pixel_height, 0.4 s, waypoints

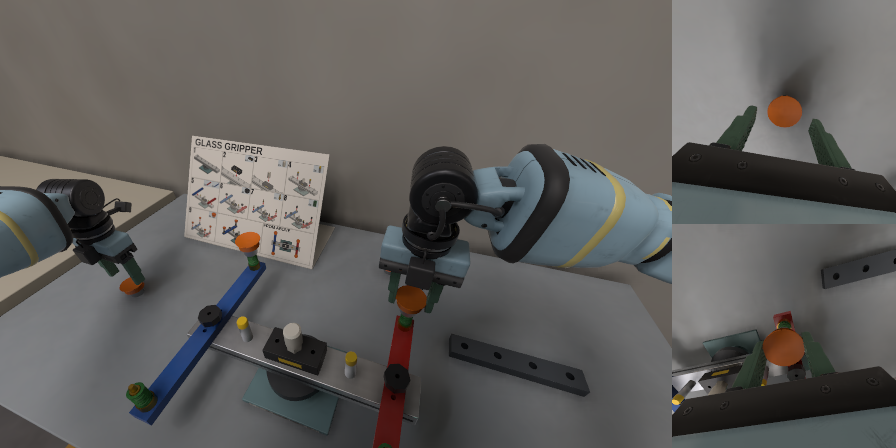R 121 364 276, 0 100 0, 94 0 -33, 46. L -488 477 431, 0 100 0, 95 0 -31, 69. Base. Camera 543, 0 61 79, 100 0 0

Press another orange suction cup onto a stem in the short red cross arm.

R409302169500500500483 L124273066 B500500500
